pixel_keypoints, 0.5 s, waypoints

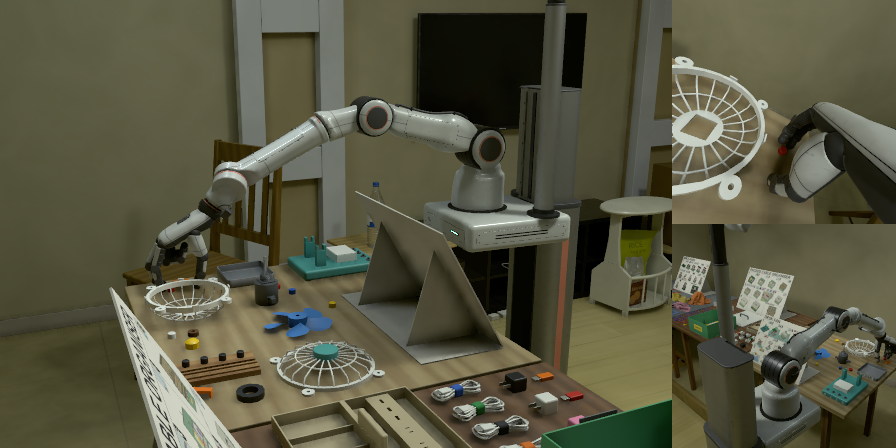R -400 151 1815, -2 97 26, -98 3 -18, 61, tips 22 28 176, 33 110 178, 9 110 177, -14 57 93, -30 56 84. Base. Camera 631, -1 -97 -26

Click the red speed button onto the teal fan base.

R348519501369584502332587501t500492501i500503500m500503501r500500501l501500501 B500500500
